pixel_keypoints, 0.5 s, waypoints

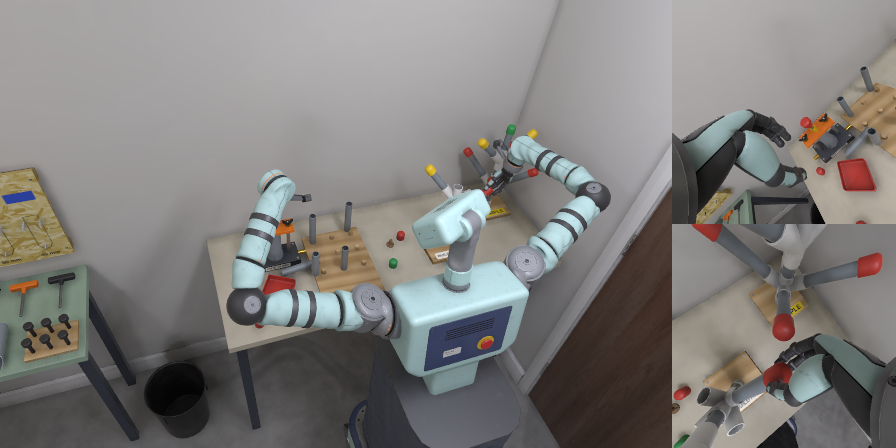R 537 -120 1770, -70 64 32, 58 24 78, 21, tips 14 25 103, 21 59 105, 3 58 105. L -169 -33 1410, -4 70 72, 31 69 -65, 41, tips 13 -12 105, 20 -66 105, 5 -66 105. Base. Camera 1417, 3 -69 -72

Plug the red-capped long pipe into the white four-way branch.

R673419503644452506647455500t504535482i496478492m501481492 L436433500442494498436469502t500500500 B500500500
